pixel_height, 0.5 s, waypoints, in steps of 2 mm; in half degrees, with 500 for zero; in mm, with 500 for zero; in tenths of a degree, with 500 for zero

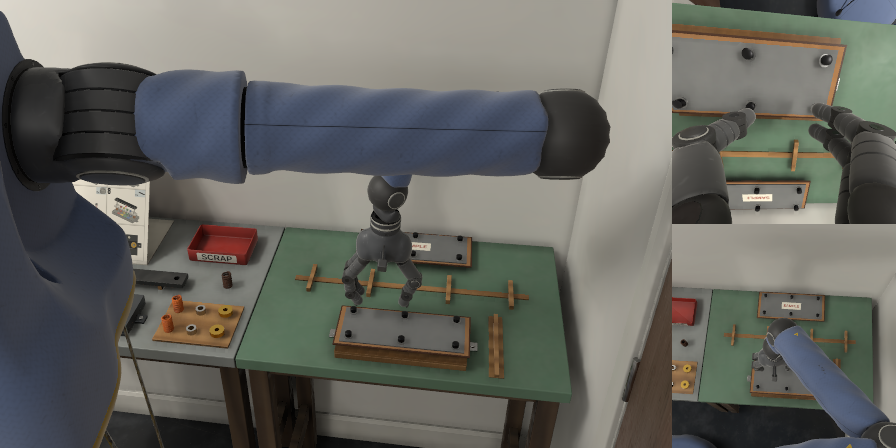R 66 1000 1160, -4 100 2, -99 -5 16, 73, tips 0 -50 178, 15 46 177, -15 46 176. Base. Camera 1909, -2 57 82, 100 3 0

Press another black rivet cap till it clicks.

R377314455500500503497t500503498i500500500m500500500 B500500500
